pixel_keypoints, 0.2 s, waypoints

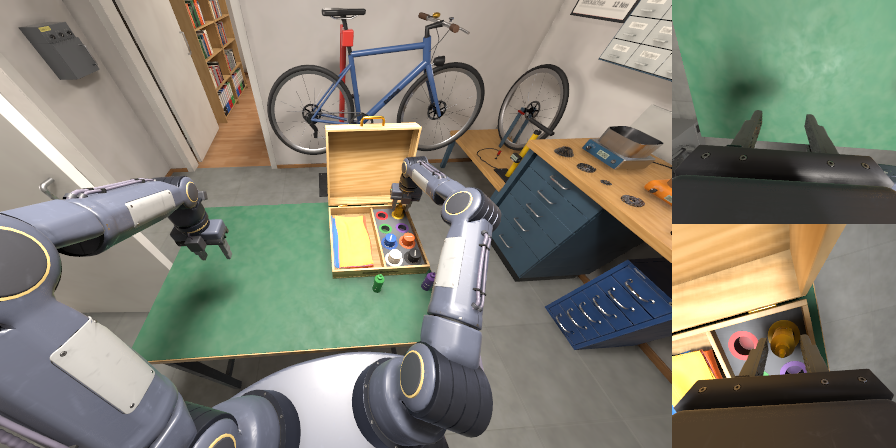R 269 -69 942, 1 55 83, 99 8 -7, 44. L -336 86 627, -1 67 74, 100 -4 5, 58. Base. Head -12 48. Camera 1598, 0 -67 -74

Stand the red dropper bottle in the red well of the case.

R572438476556467478571469478 L360502500394543500366545500 B500500500
